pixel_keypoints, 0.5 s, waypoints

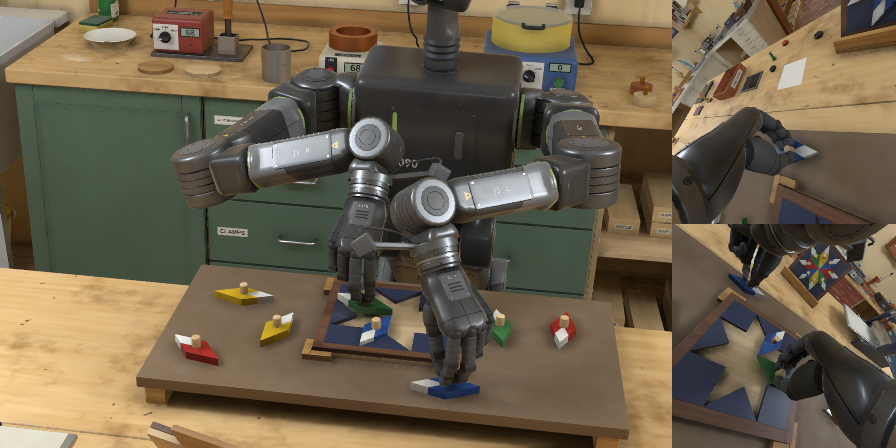R 45 101 1613, -2 90 43, -25 41 -88, 6, tips 15 36 124, 24 56 125, 6 57 125, -10 41 62, -22 40 56. L 147 197 1443, -2 90 43, -45 -39 80, 6, tips 16 -36 124, 24 -57 126, 7 -57 126, -10 -41 62, -22 -40 56. Base. Camera 1730, 2 -90 -43

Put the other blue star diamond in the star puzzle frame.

R531499502530602501527611504t500503499i499499500m500499500r500500500l500500500 L614601500604713498612724502t501495499i499501499m500502500r500500500l500500500 B500500500
